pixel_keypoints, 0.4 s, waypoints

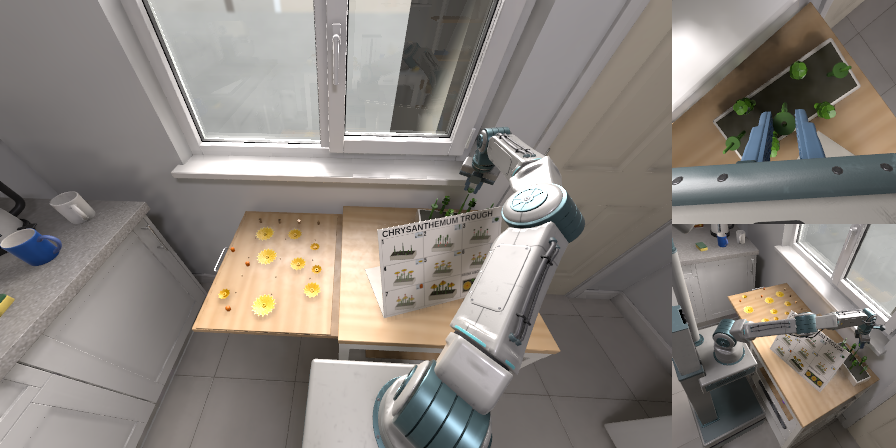R 501 -131 885, 19 50 85, 80 43 -43, 23. Base. Head 3 46. Camera 769, 0 -70 -72

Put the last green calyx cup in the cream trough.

R643414506630446500636449511 B500500500 E501500
